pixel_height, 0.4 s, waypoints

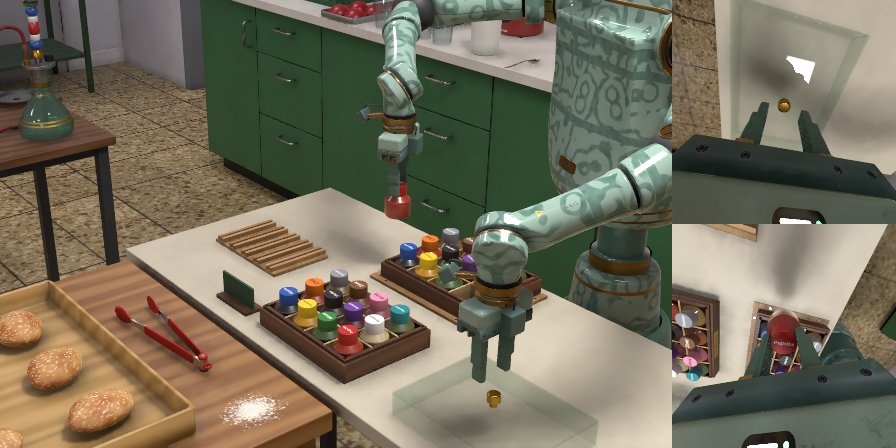R 121 739 1826, 0 100 1, 40 -1 91, 33. L 231 806 1265, 0 100 1, 79 0 61, 43. Base. Camera 916, 0 41 91, 100 0 0

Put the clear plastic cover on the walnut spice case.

R444210178499500500490 L491366111
